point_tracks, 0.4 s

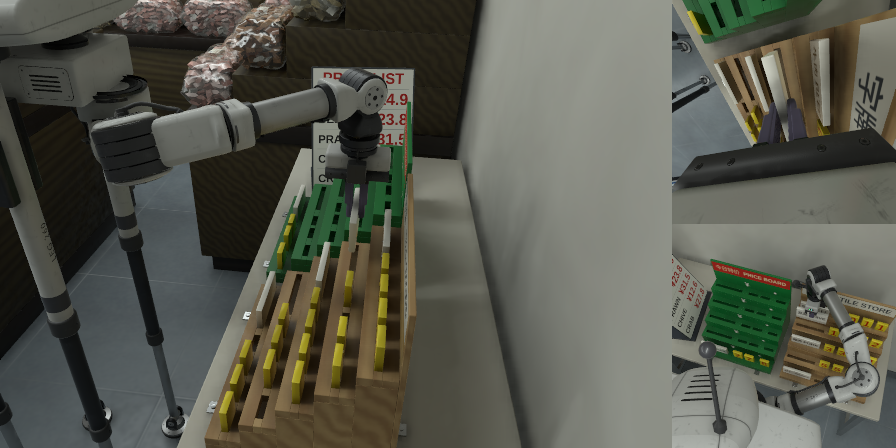R 36 -26 955, -2 84 54, 99 8 -8, 11. Base. Camera 783, 3 -84 -54
0: (357.8, 149.2, 0.891)
1: (346.3, 208.1, 0.957)
2: (363.0, 209.4, 0.954)
base: (0.000, 0.000, 0.000)

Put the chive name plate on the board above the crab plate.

0: (354.4, 144.8, 0.914)
1: (346.4, 202.8, 0.979)
2: (356.8, 203.6, 0.978)
